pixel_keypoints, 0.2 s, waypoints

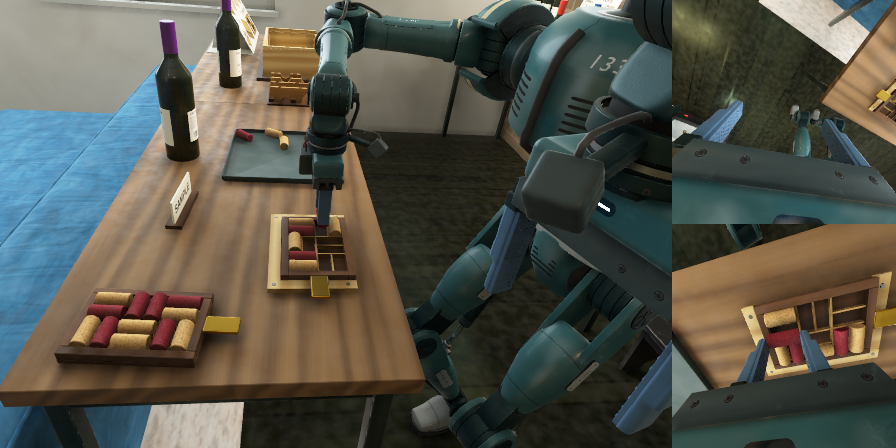R -24 -26 796, -8 82 56, 9 57 -82, 44. L 150 74 297, -8 83 56, -37 -54 75, 110. Base. Camera 1302, 8 -83 -56

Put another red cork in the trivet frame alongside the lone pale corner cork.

R489397511484473507486500513 L804426500
